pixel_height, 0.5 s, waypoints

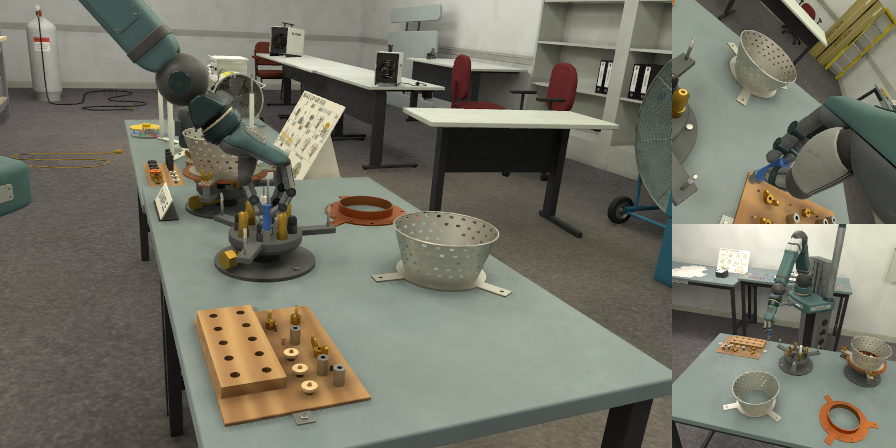R -98 295 931, 6 100 0, 99 -6 13, 5, tips 15 36 124, 23 53 125, 6 57 125. Base. Camera 459, 2 32 95, 100 -5 0

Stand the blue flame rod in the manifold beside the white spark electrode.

R266186163501476500495t500511497i499496499m500493497 B500500500
